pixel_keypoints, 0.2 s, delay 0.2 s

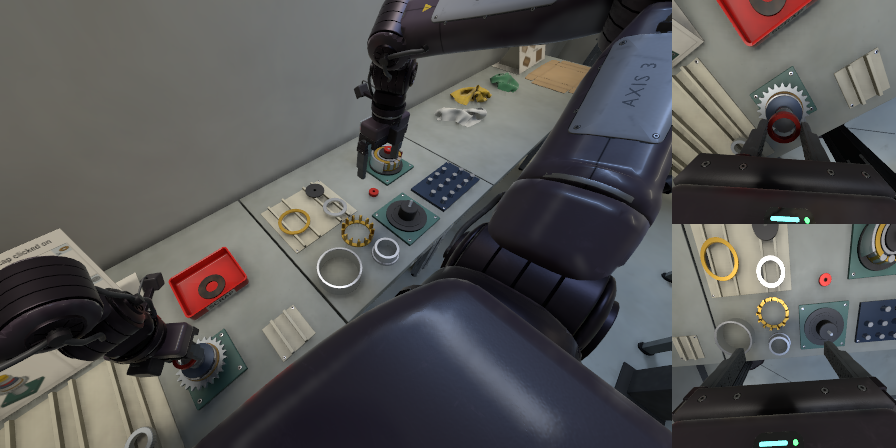R 107 -154 617, 0 62 79, 75 -52 41, 110. L -293 252 472, 0 61 79, 100 -6 5, 44. Base. Camera 674, 0 -61 -79

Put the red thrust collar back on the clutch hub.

R549339502 L314672521365692516336695517 B500500500
